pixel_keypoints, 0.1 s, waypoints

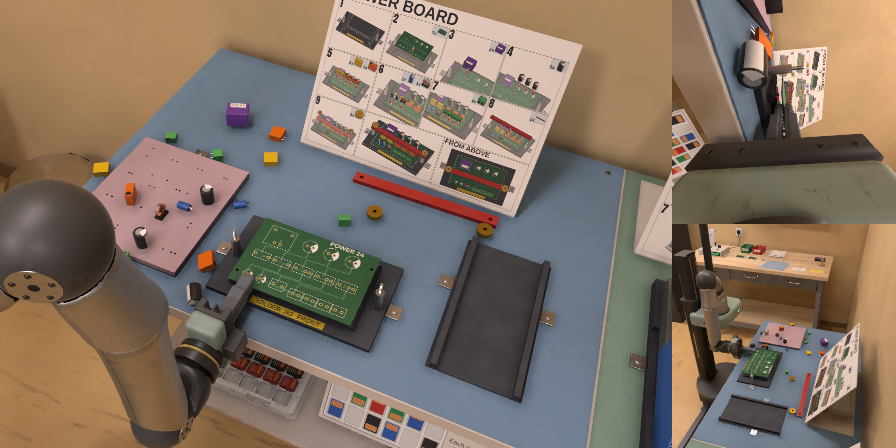R -135 90 893, 39 -70 59, 5 -63 -78, 2. Base. Camera 760, 6 -65 -76

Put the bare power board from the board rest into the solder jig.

R368681490410591495410580499 B500500500
